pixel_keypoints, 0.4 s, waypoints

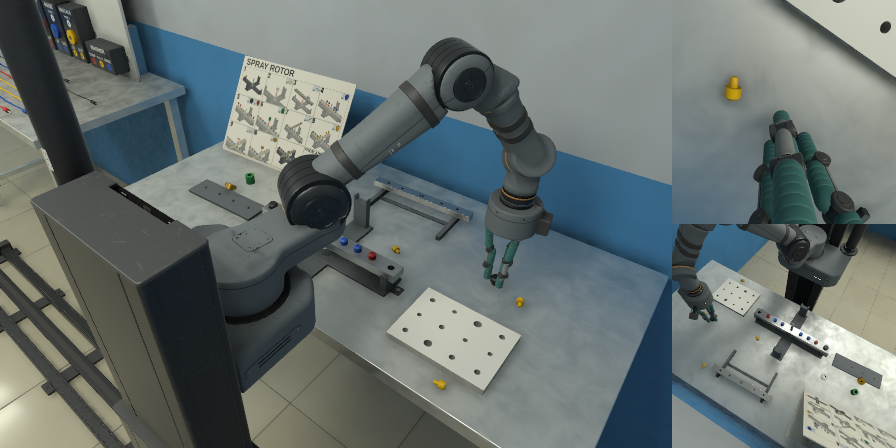R 347 112 1064, 1 79 61, -84 34 -43, 22. Base. Camera 777, -1 -79 -61

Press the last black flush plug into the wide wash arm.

R637487476634554470620555486 B500500500
